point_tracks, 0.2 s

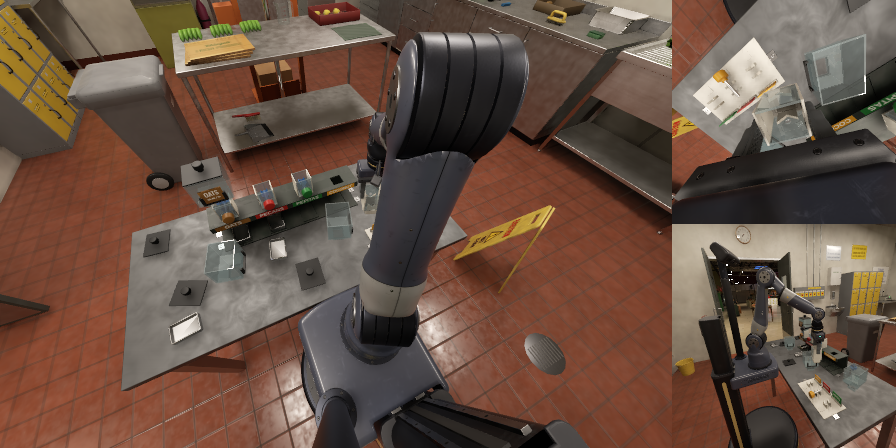R 116 -97 708, 0 56 83, -100 7 -5, 58. Base. Head -24 56. Camera 751, 0 -56 -83
0: (377.8, 162.7, 0.609)
1: (383.9, 191.6, 0.710)
2: (359.6, 193.2, 0.706)
base: (0.000, 0.000, 0.000)
head: (-0.411, 0.981)

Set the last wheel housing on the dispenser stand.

0: (368.6, 143.8, 0.621)
1: (375.0, 173.9, 0.725)
2: (352.8, 177.3, 0.716)
head: (-0.410, 0.980)
